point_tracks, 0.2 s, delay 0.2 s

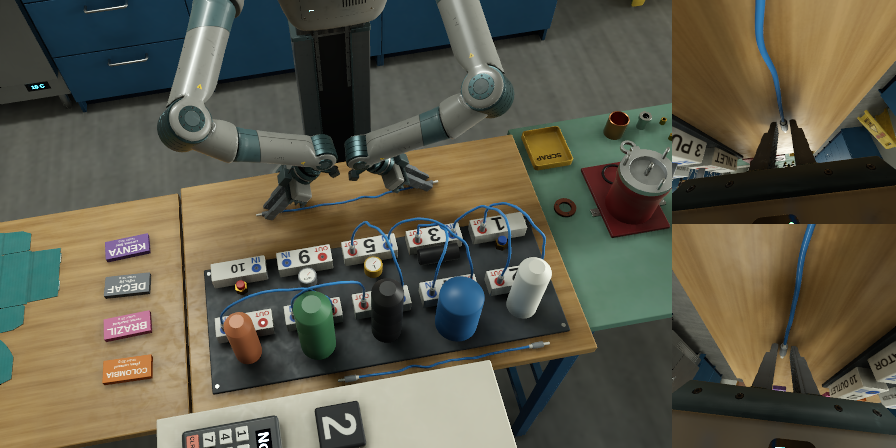R -177 -36 1824, -54 53 65, 17 83 -54, 23. L 241 -114 1850, 71 24 67, -23 -81 53, 22. Base. Camera 2326, -5 -54 -84
0: (291.3, 184.0, 1.746)
1: (267.9, 203.2, 1.835)
2: (269.7, 216.2, 1.812)
10: (395.2, 168.0, 1.770)
11: (421.6, 174.8, 1.862)
12: (426.3, 187.0, 1.839)
base: (0.000, 0.000, 0.000)

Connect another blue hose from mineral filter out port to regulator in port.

0: (291.1, 184.7, 1.750)
1: (267.9, 207.3, 1.832)
2: (268.8, 213.4, 1.822)
10: (395.5, 168.6, 1.774)
11: (423.1, 178.4, 1.859)
12: (425.4, 184.2, 1.849)
